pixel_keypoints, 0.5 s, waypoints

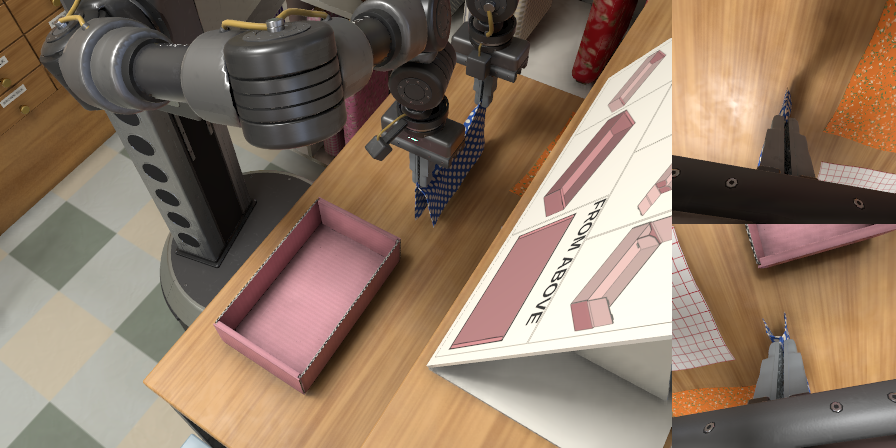R 132 -74 958, 11 57 81, -81 -42 40, 3. L 247 -211 1043, 11 57 81, 81 42 -40, 3. Base. Camera 887, -8 -56 -83

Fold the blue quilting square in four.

R567354541579439532569434531 L632236537638323529629320528 B500500500
